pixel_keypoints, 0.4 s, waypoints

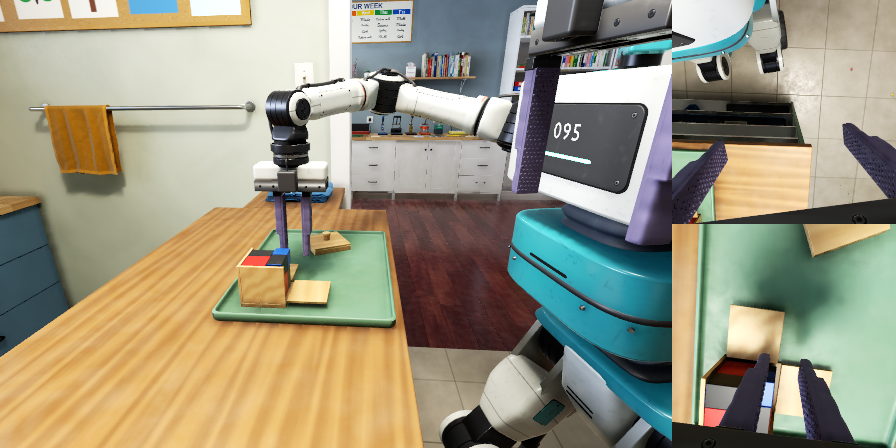R -79 47 687, 1 94 33, 100 2 -9, 32. L 205 -22 301, 1 94 33, 10 33 -94, 128. Base. Camera 350, -1 -94 -33

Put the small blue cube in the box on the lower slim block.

R455447485445537486471538486 L771228499 B500500500
